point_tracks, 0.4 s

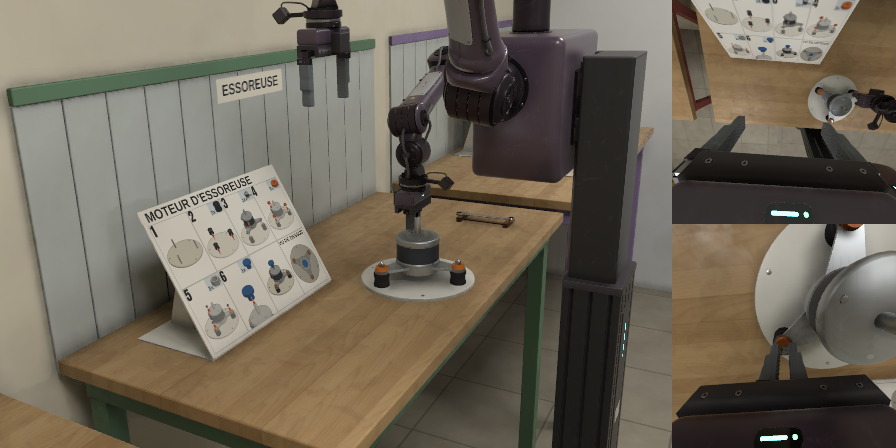R 186 31 1680, 3 95 31, -49 28 -82, 12. L -18 -238 1287, 4 95 30, 52 -28 81, 110. Base. Camera 619, -3 -95 -31
0: (412.2, 187.9, 1.643)
1: (414.8, 234.0, 1.693)
2: (409.4, 237.9, 1.667)
10: (322.6, 27.3, 1.250)
11: (343.2, 90.2, 1.339)
12: (305.9, 99.2, 1.234)
base: (0.000, 0.000, 0.000)

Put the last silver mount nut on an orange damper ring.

0: (412.5, 188.6, 1.643)
1: (416.4, 236.2, 1.681)
2: (408.4, 236.9, 1.678)
10: (322.3, 27.4, 1.250)
11: (342.9, 90.3, 1.339)
12: (305.5, 99.4, 1.234)
